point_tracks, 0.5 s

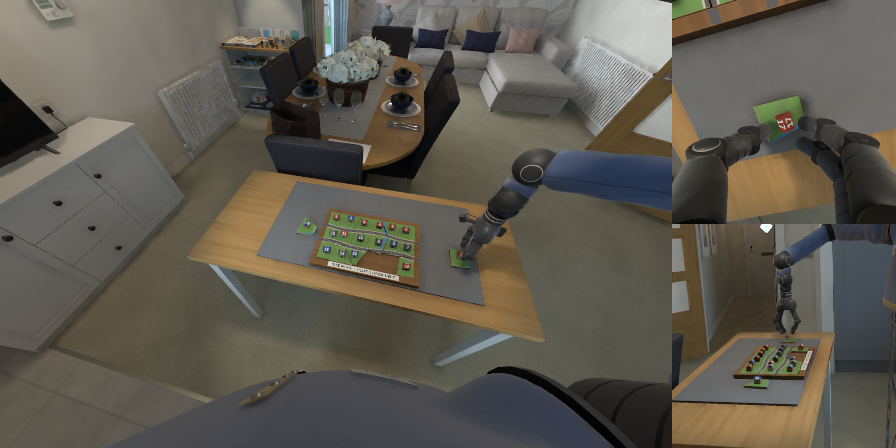R 477 97 814, 0 64 77, 52 -66 54, 34, tips 0 -29 177, 15 27 178, -15 27 178. Base. Camera 765, -1 -64 -77
0: (482.8, 229.3, 0.722)
1: (464.6, 255.0, 0.800)
2: (467.5, 244.3, 0.829)
3: (0.000, -0.029, 0.177)
4: (0.015, 0.027, 0.178)
5: (-0.015, 0.027, 0.178)
base: (0.000, 0.000, 0.000)

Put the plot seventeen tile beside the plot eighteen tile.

0: (480.3, 232.4, 0.735)
1: (462.6, 257.5, 0.813)
2: (465.6, 246.9, 0.842)
